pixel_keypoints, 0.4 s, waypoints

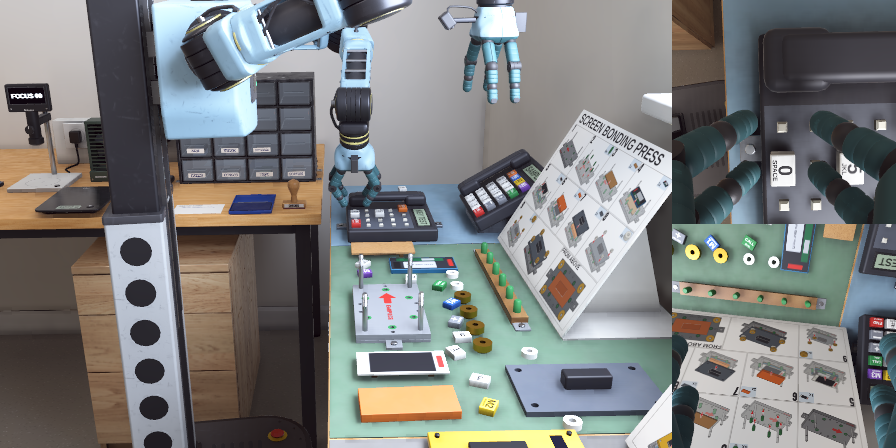R 258 -226 1168, 1 94 33, -13 -32 94, 112, tips 19 -66 131, 19 66 131, -19 66 131, -19 -66 131. L 41 -60 1497, 3 79 61, 100 -1 -3, 31, tips 19 23 131, 19 -24 131, -19 -24 131, -19 24 131. Base. Camera 501, -2 -94 -33

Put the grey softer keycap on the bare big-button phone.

R655187501666306500639290500 L514347565535421544515415566t500500500i500500500m500500500r500501500 B500500500
